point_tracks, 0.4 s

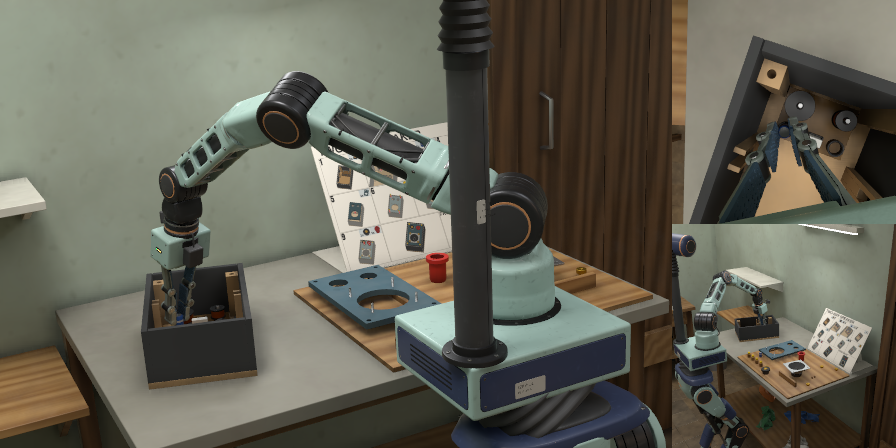R -305 168 1949, -11 87 48, 73 -26 63, 16. Base. Camera 796, -7 -95 -31
0: (178.8, 257.0, 1.891)
1: (168.4, 313.2, 1.938)
2: (184.2, 307.3, 1.961)
base: (0.000, 0.000, 0.000)

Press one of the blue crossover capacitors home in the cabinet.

0: (178.9, 258.2, 1.891)
1: (165.1, 315.7, 1.932)
2: (187.3, 307.2, 1.965)
